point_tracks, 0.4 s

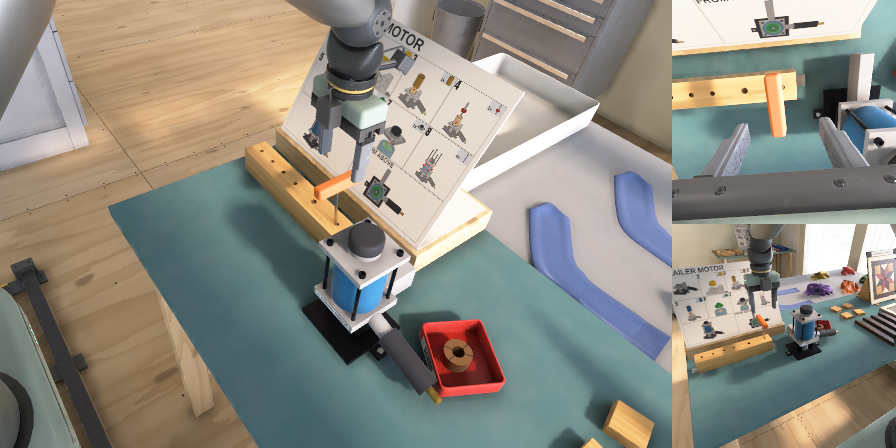R 8 -100 734, -10 70 71, 62 60 -51, 71. Camera 1474, 9 -70 -71
0: (349.2, 88.5, 0.649)
1: (322.3, 143.2, 0.758)
2: (359.1, 174.7, 0.711)

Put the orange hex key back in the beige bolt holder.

0: (316.7, 70.0, 0.577)
1: (290.2, 132.0, 0.687)
2: (332.8, 169.6, 0.636)
